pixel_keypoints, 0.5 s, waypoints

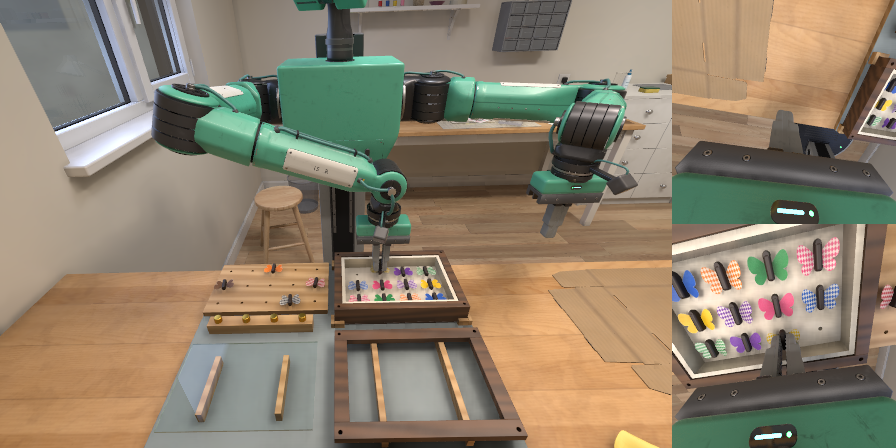R 101 93 730, 2 85 53, -100 2 1, 7. L 428 13 641, 3 85 53, -100 3 1, 0. Base. Camera 528, -3 -85 -53

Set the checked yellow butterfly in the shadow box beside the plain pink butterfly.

R546497507546563506538563506 L731426500704508500717508500 B500500500
